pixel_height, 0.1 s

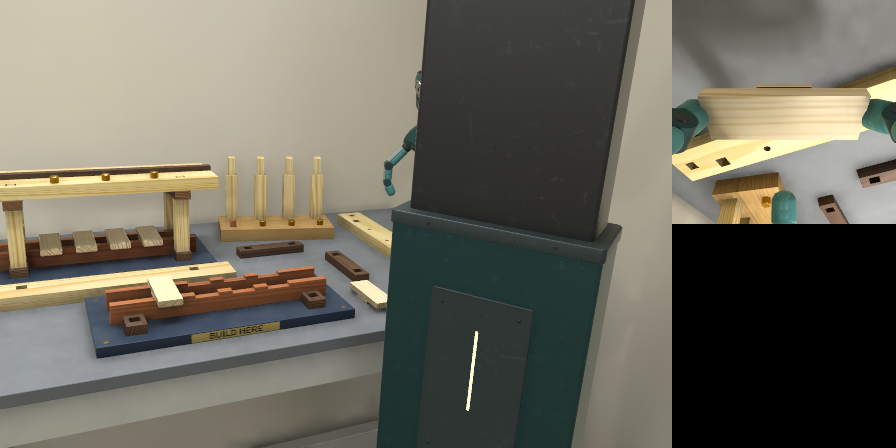R 170 317 1307, -24 97 0, -48 -12 -87, 93, tips 0 -62 152, 54 31 152, -35 20 151. Base. Camera 425, 1 28 96, 100 -5 0

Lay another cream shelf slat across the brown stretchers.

R409194108500500500485t500512500i486488500m500500500 B500500506
